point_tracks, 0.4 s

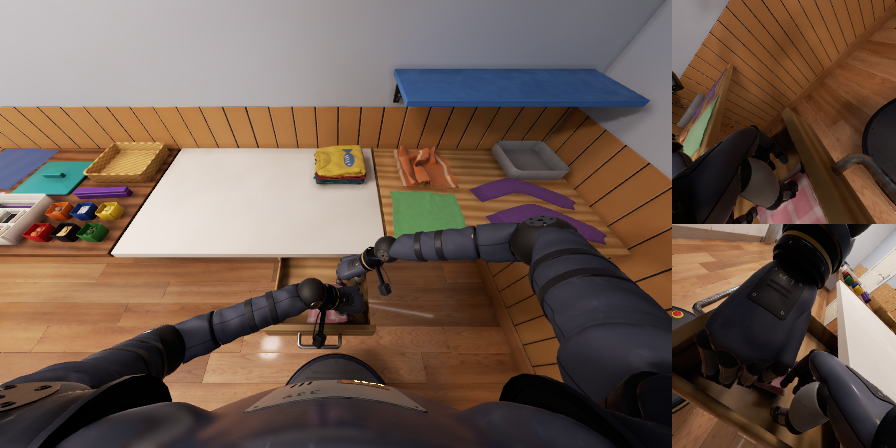R 45 201 754, 5 60 80, -100 4 3, 15, tips 15 26 124, 15 68 126, 6 43 74, -10 40 66, -22 39 59. L 45 273 702, -1 49 87, -100 2 -2, 14, tips 15 -26 125, 15 -67 125, 7 -44 74, -10 -41 66, -21 -39 59. Base. Head 0 53. Camera 1462, 0 -60 -80
0: (348.2, 267.1, 0.658)
1: (353.4, 282.5, 0.754)
2: (343.1, 282.9, 0.755)
3: (0.015, 0.026, 0.124)
4: (0.015, 0.068, 0.126)
5: (0.006, 0.043, 0.074)
6: (-0.010, 0.040, 0.066)
7: (-0.022, 0.039, 0.059)
10: (352.0, 303.3, 0.598)
11: (343.7, 310.3, 0.702)
12: (354.7, 310.0, 0.703)
13: (0.015, -0.026, 0.125)
14: (0.015, -0.067, 0.125)
15: (0.007, -0.044, 0.074)
16: (-0.010, -0.041, 0.066)
17: (-0.021, -0.039, 0.059)
base: (0.000, 0.000, 0.000)
head: (-0.002, 0.931)

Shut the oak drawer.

0: (350.3, 260.4, 0.627)
1: (355.4, 277.4, 0.722)
2: (344.7, 277.8, 0.723)
4: (0.015, 0.067, 0.126)
7: (-0.021, 0.039, 0.059)
10: (353.4, 297.0, 0.567)
11: (344.5, 305.4, 0.671)
12: (356.0, 305.1, 0.672)
16: (-0.010, -0.041, 0.065)
